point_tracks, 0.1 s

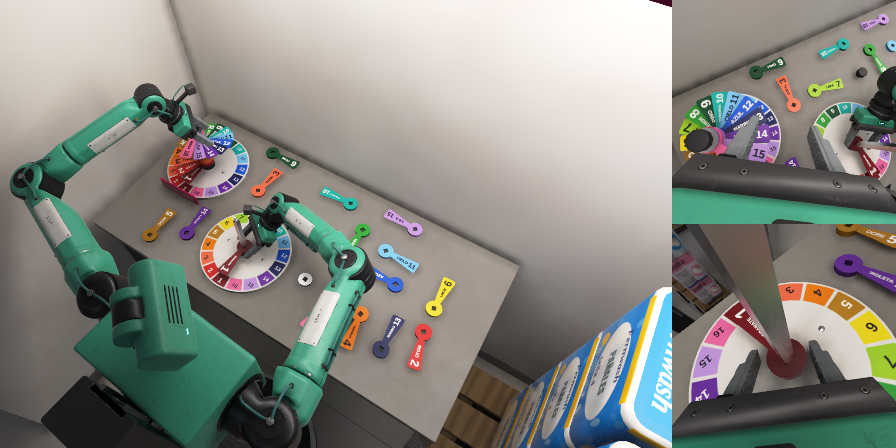R -294 70 1532, -67 60 45, -36 -78 51, 64. L -396 -274 1457, 51 29 81, 34 79 -50, 64. Base. Camera 1371, -1 -54 -84
0: (266.3, 222.6, 1.479)
1: (247.3, 255.5, 1.511)
2: (240.4, 234.6, 1.553)
10: (175.0, 114.8, 1.360)
11: (208.6, 143.1, 1.436)
12: (202.9, 124.0, 1.478)
base: (0.000, 0.000, 0.000)

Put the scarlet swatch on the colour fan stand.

0: (268.0, 220.9, 1.475)
1: (248.9, 253.9, 1.507)
2: (242.0, 233.0, 1.549)
10: (174.9, 114.8, 1.360)
11: (208.5, 143.1, 1.436)
12: (202.9, 124.0, 1.478)
